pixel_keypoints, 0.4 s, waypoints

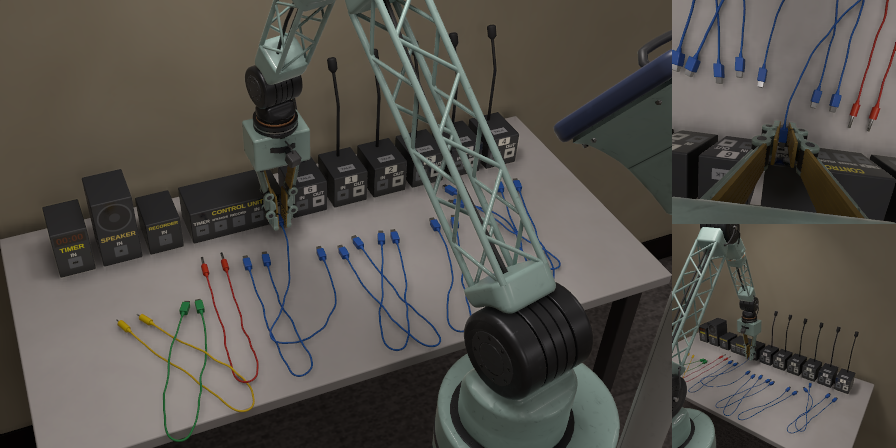R -121 -16 1952, 0 76 65, -93 24 -28, 14. Base. Camera 1317, 0 -76 -65

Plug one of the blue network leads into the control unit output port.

R440420503447484501438487503 B500500500
